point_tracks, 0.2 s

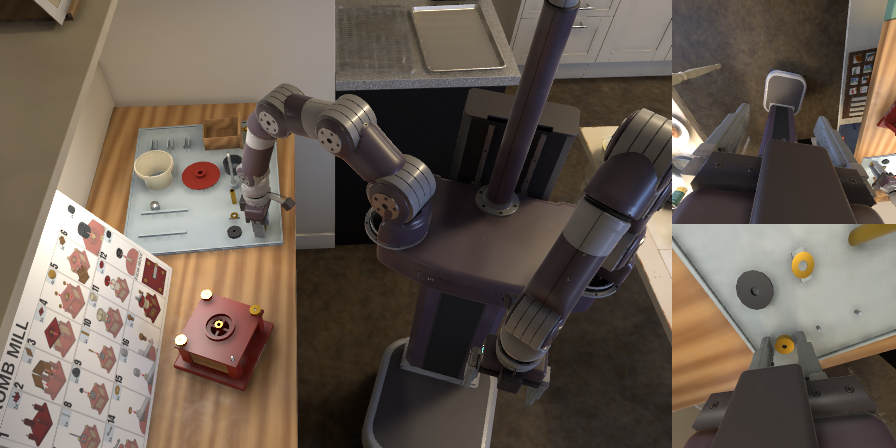R -203 9 1613, -1 62 79, 15 -78 61, 35. L 277 275 1004, 0 62 78, -96 -23 18, 94. Base. Camera 1292, 0 -62 -78
0: (256.4, 197.4, 1.519)
1: (258.4, 234.1, 1.596)
2: (262.9, 218.4, 1.630)
10: (515.2, 352.9, 0.910)
11: (464.7, 375.5, 1.014)
12: (532.3, 394.3, 0.994)
base: (0.000, 0.000, 0.000)

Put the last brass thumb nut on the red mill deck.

0: (256.5, 197.3, 1.519)
1: (258.6, 233.3, 1.598)
2: (262.7, 219.1, 1.629)
10: (515.1, 353.0, 0.910)
11: (464.6, 375.6, 1.014)
12: (532.2, 394.3, 0.994)
